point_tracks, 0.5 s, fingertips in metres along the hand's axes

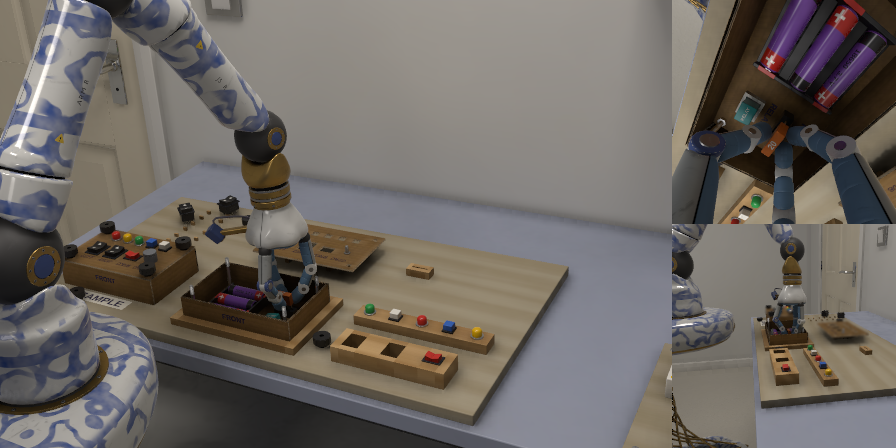R -74 107 1419, 13 92 37, 44 -38 81, 13, tips 0 -22 146, 10 6 147, -9 5 147. Base. Camera 766, -7 -90 -44
0: (273.9, 220.4, 1.375)
1: (280.8, 298.7, 1.405)
2: (291.5, 288.9, 1.432)
3 thumb: (0.000, -0.022, 0.146)
4 index: (0.010, 0.006, 0.147)
5 middle: (-0.009, 0.005, 0.147)
base: (0.000, 0.000, 0.000)

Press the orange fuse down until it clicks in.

0: (260.3, 217.2, 1.370)
1: (276.9, 294.0, 1.403)
2: (288.4, 282.7, 1.428)
3 thumb: (0.000, -0.023, 0.146)
5 middle: (-0.008, 0.005, 0.147)
